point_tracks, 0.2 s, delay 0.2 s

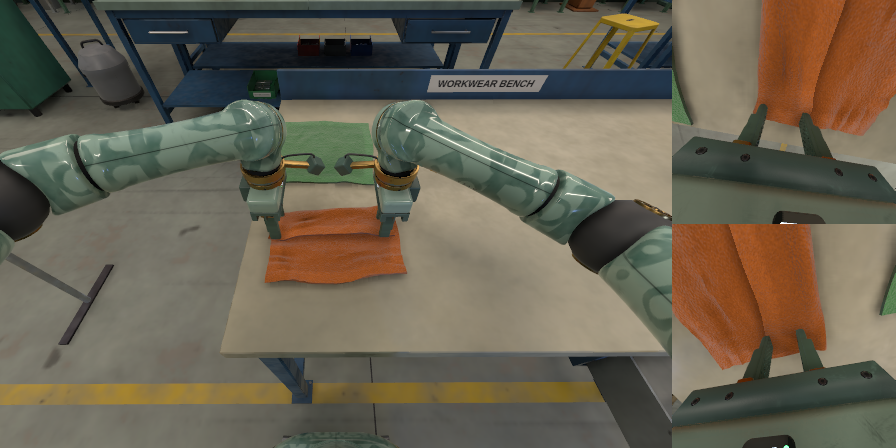R 95 -2 543, 0 61 79, -2 -79 61, 34. L -119 -3 545, -2 62 79, 1 79 -62, 45. Base. Head 0 52. Camera 1265, 0 -62 -78
0: (392.5, 177.3, 0.448)
1: (384.0, 232.7, 0.526)
2: (380.6, 211.6, 0.560)
10: (265.1, 176.9, 0.450)
11: (274.0, 234.8, 0.525)
12: (278.1, 209.4, 0.565)
base: (0.000, 0.000, 0.000)
head: (-0.001, 0.899)

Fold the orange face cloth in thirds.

0: (394.9, 172.6, 0.434)
1: (385.6, 232.4, 0.510)
2: (381.4, 206.8, 0.549)
10: (262.8, 172.5, 0.436)
11: (272.3, 232.1, 0.511)
12: (276.5, 207.4, 0.550)
